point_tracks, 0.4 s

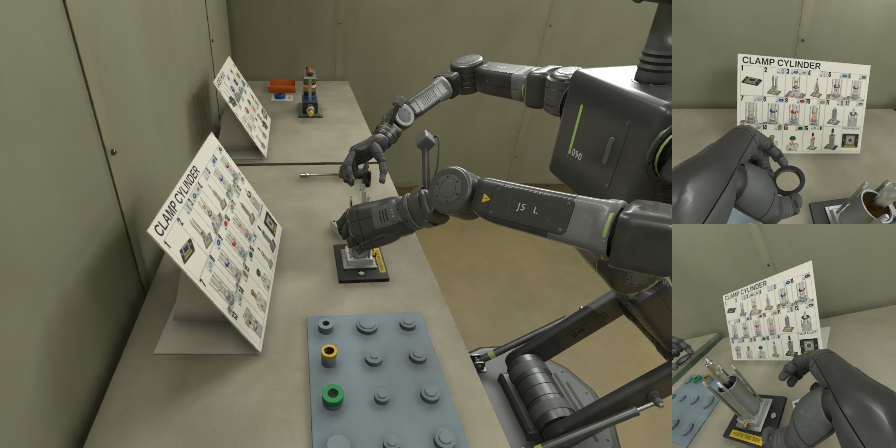R 76 -111 1073, 6 90 -44, -100 3 -8, 60, tips 15 9 125, 23 84 126, 6 84 125, -10 40 66, -21 39 59. L 40 11 792, -18 29 94, 97 -11 22, 22, tips 15 -20 125, 15 -71 126, 7 -43 73, -10 -41 65, -21 -39 58. Base. Camera 614, 2 -85 -53
0: (361.4, 138.4, 1.126)
1: (381.7, 177.5, 1.077)
2: (349.6, 178.1, 1.070)
3: (0.015, 0.009, 0.125)
4: (0.023, 0.084, 0.126)
5: (0.006, 0.084, 0.125)
6: (-0.010, 0.040, 0.066)
7: (-0.021, 0.039, 0.059)
10: (374.3, 207.6, 0.680)
11: (368.1, 227.6, 0.797)
12: (345.9, 230.3, 0.788)
13: (0.015, -0.020, 0.125)
14: (0.015, -0.071, 0.126)
15: (0.007, -0.043, 0.073)
16: (-0.010, -0.041, 0.065)
17: (-0.021, -0.039, 0.058)
base: (0.000, 0.000, 0.000)

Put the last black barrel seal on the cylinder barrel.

0: (361.4, 138.4, 1.127)
1: (381.7, 177.5, 1.077)
2: (349.5, 178.1, 1.070)
3: (0.015, 0.009, 0.124)
5: (0.007, 0.084, 0.125)
10: (377.4, 162.0, 0.746)
11: (370.7, 186.5, 0.863)
12: (351.5, 188.5, 0.854)
13: (0.015, -0.022, 0.125)
14: (0.015, -0.069, 0.126)
16: (-0.010, -0.040, 0.065)
